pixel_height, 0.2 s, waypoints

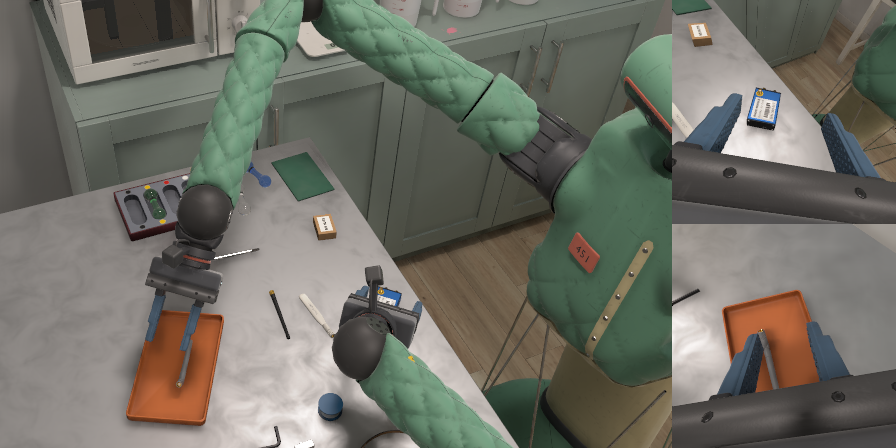R -204 1073 795, -24 67 -70, -97 -17 16, 45. L 151 1043 863, 27 49 83, 95 0 -32, 80. Camera 1164, 4 71 70, 100 -6 0

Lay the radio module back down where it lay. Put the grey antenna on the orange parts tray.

R167332100500500500500 L389301120500500500500
